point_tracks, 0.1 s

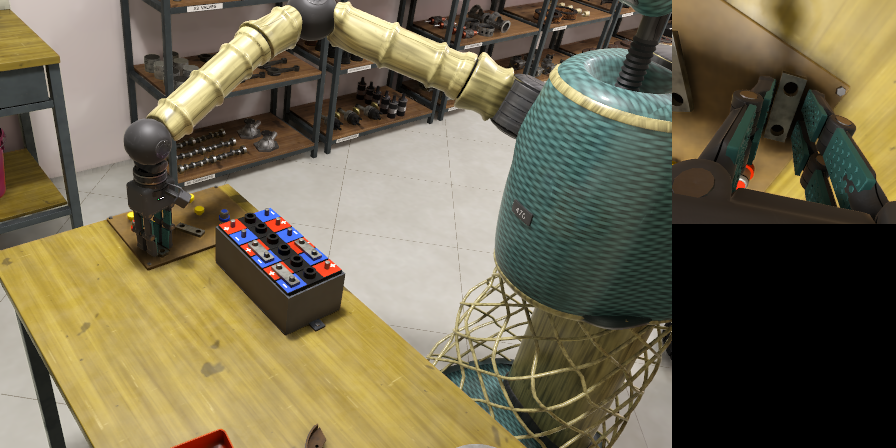R -379 34 1302, -11 82 57, -58 41 -70, 27. Base. Camera 835, 11 -81 -57
0: (150.4, 190.6, 1.234)
1: (162.5, 234.4, 1.318)
2: (144.8, 244.1, 1.285)
base: (0.000, 0.000, 0.000)

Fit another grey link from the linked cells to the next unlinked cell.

0: (150.8, 192.0, 1.235)
1: (162.9, 235.6, 1.320)
2: (145.2, 245.4, 1.287)
